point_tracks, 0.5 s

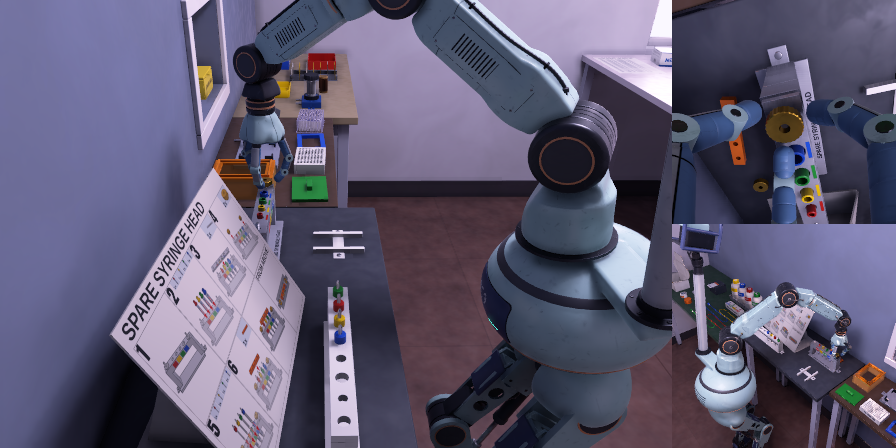R -156 -102 1239, -1 87 49, 74 33 -58, 39, tips 0 -28 146, 24 14 146, -24 14 146. Base. Camera 1452, 1 -87 -49
0: (260.7, 124.0, 1.180)
1: (255.0, 172.6, 1.256)
2: (273.0, 180.3, 1.221)
3: (0.000, -0.028, 0.146)
4: (0.024, 0.014, 0.146)
5: (-0.024, 0.014, 0.146)
base: (0.000, 0.000, 0.000)

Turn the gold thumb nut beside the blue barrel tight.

0: (261.2, 126.4, 1.182)
1: (258.3, 175.4, 1.255)
2: (270.3, 181.7, 1.227)
3: (0.000, -0.019, 0.146)
4: (0.016, 0.010, 0.147)
5: (-0.019, 0.010, 0.146)
